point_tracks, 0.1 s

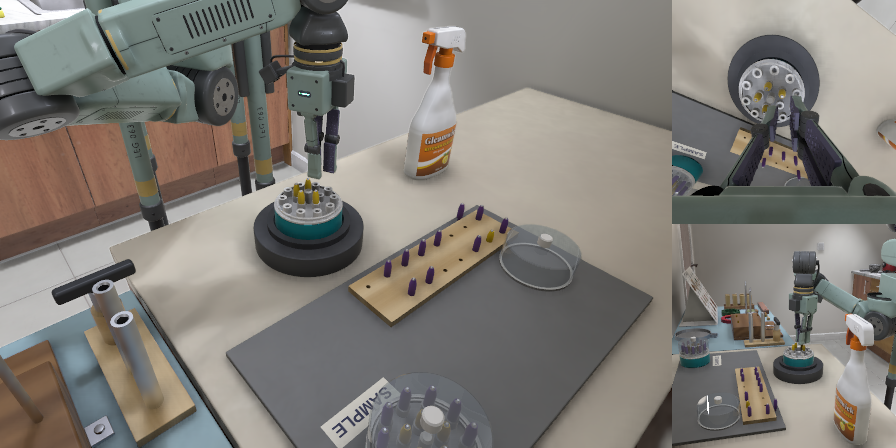R -27 -92 655, -2 80 59, 39 -54 75, 15. Base. Camera 456, 2 -80 -60
0: (317.2, 83.3, 0.584)
1: (312.6, 167.4, 0.642)
2: (322.3, 157.3, 0.668)
base: (0.000, 0.000, 0.000)

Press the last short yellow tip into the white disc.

0: (348.8, 80.0, 0.575)
1: (340.6, 166.2, 0.632)
2: (350.2, 154.6, 0.662)
